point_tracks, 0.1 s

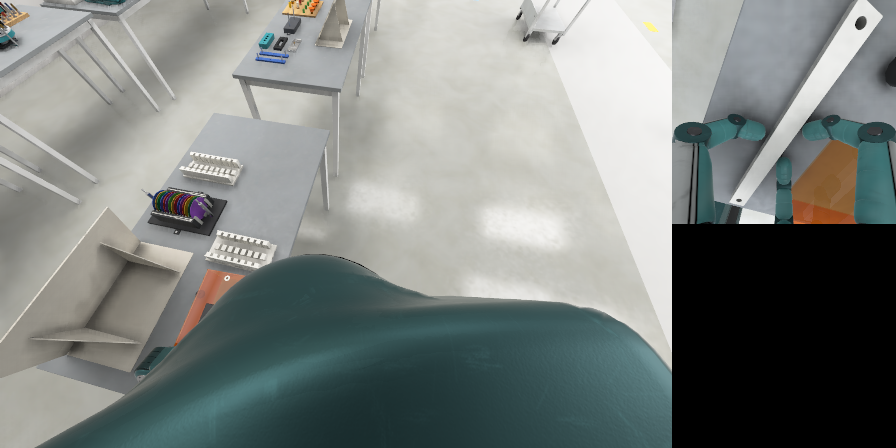R -446 501 724, 1 41 91, 21 -89 40, 46, tips 0 -32 136, 27 16 137, -27 16 137. Base. Camera 1675, 0 -46 -89
0: (172.2, 387.5, 0.615)
1: (192.4, 390.3, 0.710)
2: (201.7, 366.3, 0.737)
3: (0.000, -0.032, 0.136)
4: (0.027, 0.016, 0.137)
5: (-0.027, 0.016, 0.137)
base: (0.000, 0.000, 0.000)

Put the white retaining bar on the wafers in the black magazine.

0: (173.6, 387.1, 0.619)
1: (193.3, 390.0, 0.715)
2: (202.6, 366.1, 0.742)
